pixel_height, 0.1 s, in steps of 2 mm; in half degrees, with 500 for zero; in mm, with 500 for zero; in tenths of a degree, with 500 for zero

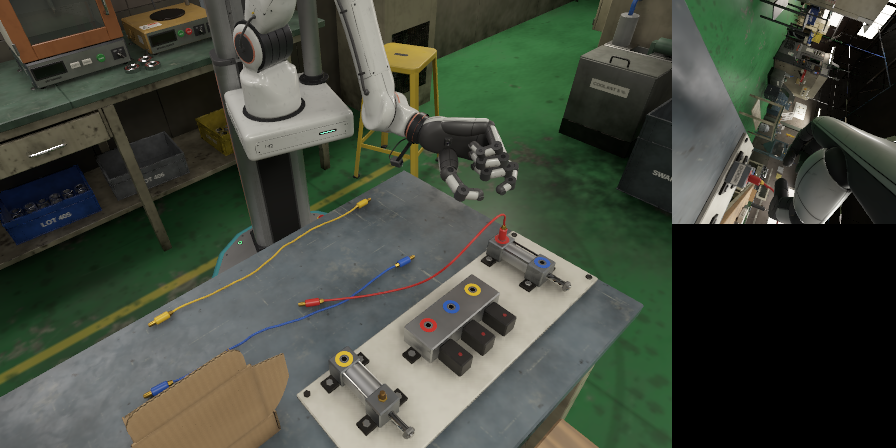R 263 545 690, 23 30 -93, 97 -8 22, 12, tips 24 43 154, 25 90 157, 9 62 101, -14 58 88, -31 56 81. Base. Camera 1476, -4 65 76, 100 6 0

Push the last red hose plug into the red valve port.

R480179483503485486500t500500500i500500500m500500503r500498504l500500502 B500500500
